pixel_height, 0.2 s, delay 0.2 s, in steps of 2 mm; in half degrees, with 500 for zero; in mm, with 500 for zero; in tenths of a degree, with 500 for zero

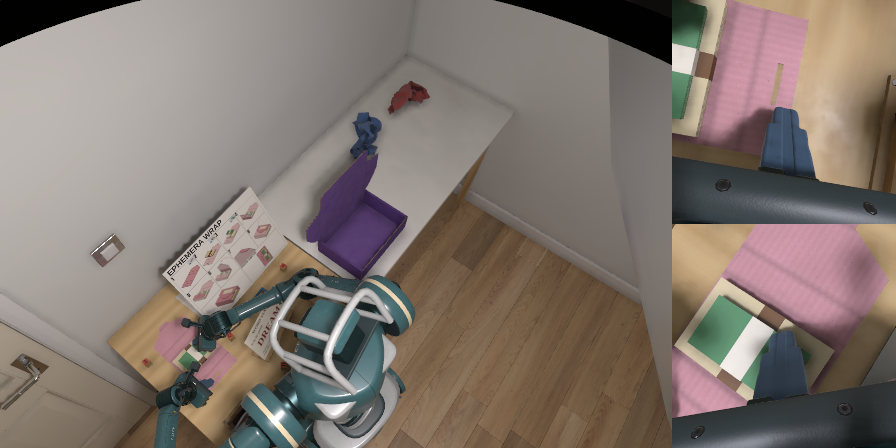R -449 1626 475, -55 84 -5, -13 -3 99, 0. L -385 1620 338, 30 87 39, 79 0 -61, 0. Base. Camera 2461, 2 86 50, 100 -2 0

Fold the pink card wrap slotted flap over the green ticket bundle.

R196341413500500498500 L215388408500500499501 B500500500
